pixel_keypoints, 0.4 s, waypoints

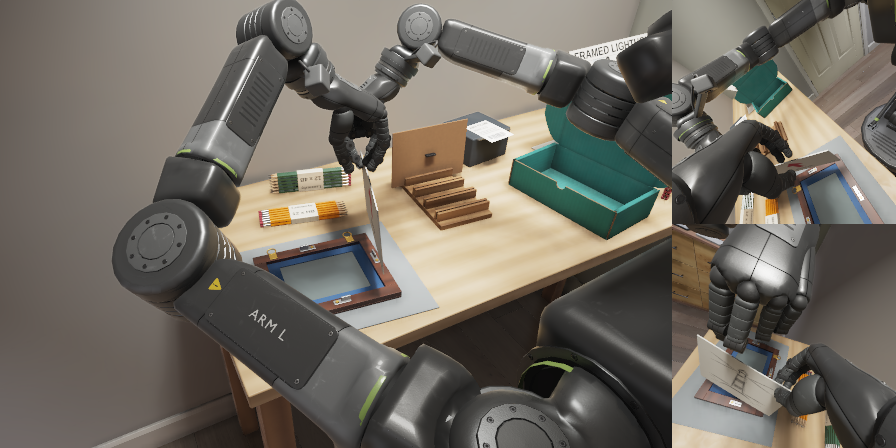R 45 -109 845, 7 91 42, -99 12 -11, 0, tips 15 40 123, 23 53 125, 6 52 125, -10 42 56, -22 41 51. L 35 -90 738, 3 80 60, -93 24 -27, 17, tips 15 -31 124, 23 -63 125, 6 -62 125, -10 -40 66, -22 -39 60. Base. Camera 608, -2 -80 -60

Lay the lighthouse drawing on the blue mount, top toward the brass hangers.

R506300487517407490506410488t501513495i499494498m500493497r500499500l500500500 L530297514520415514540410511t500500500i500500500m500501500r500500500l501500500 B500500500
